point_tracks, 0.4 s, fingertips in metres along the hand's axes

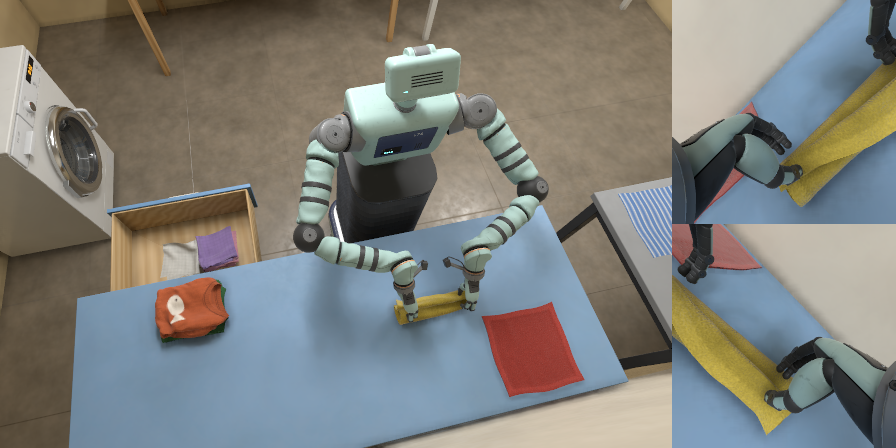R 238 275 1313, 6 39 92, 21 90 -39, 27, tips 13 20 104, 18 60 105, 4 60 105. L 414 246 1324, -8 41 91, -22 -89 39, 26, tips 13 -22 104, 18 -60 105, 3 -61 105. Base. Camera 2147, 0 -43 -90
0: (412.4, 299.4, 1.203)
1: (405.9, 300.3, 1.322)
2: (410.0, 314.4, 1.304)
3 thumb: (0.013, 0.020, 0.104)
4 index: (0.018, 0.060, 0.105)
5 middle: (0.004, 0.060, 0.105)
10: (475.2, 288.0, 1.215)
11: (458.5, 291.1, 1.333)
12: (463.3, 304.6, 1.315)
13 thumb: (0.013, -0.022, 0.104)
14 index: (0.018, -0.060, 0.105)
15 middle: (0.003, -0.061, 0.105)
base: (0.000, 0.000, 0.000)

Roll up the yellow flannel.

0: (411.0, 298.8, 1.218)
1: (405.0, 300.8, 1.337)
2: (408.8, 313.9, 1.319)
3 thumb: (0.013, 0.023, 0.104)
4 index: (0.018, 0.058, 0.105)
5 middle: (0.004, 0.058, 0.105)
10: (473.0, 287.3, 1.231)
11: (457.3, 292.2, 1.347)
12: (461.4, 303.6, 1.330)
13 thumb: (0.013, -0.028, 0.103)
14 index: (0.018, -0.055, 0.104)
15 middle: (0.003, -0.058, 0.104)
